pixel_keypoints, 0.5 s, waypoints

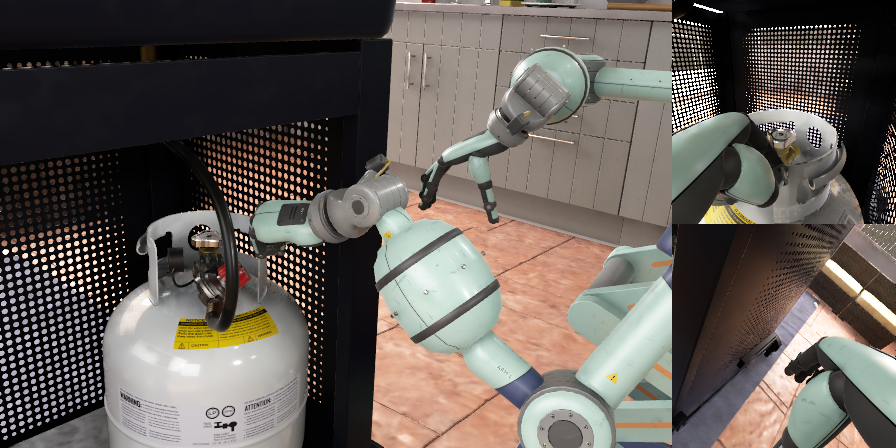R 195 -24 1050, -3 95 32, -83 -20 52, 96, tips 15 -12 123, 21 106 124, 4 106 125, -13 107 122. L -85 35 931, -17 52 83, 97 25 4, 0, tips 18 -63 114, 14 -72 127, 7 -45 62, -10 -43 56. Camera 922, 3 -95 -32

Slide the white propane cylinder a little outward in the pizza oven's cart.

R628365499656486500589465499 L459466497457539498440533498t501491494i510550477m500500500r500501501
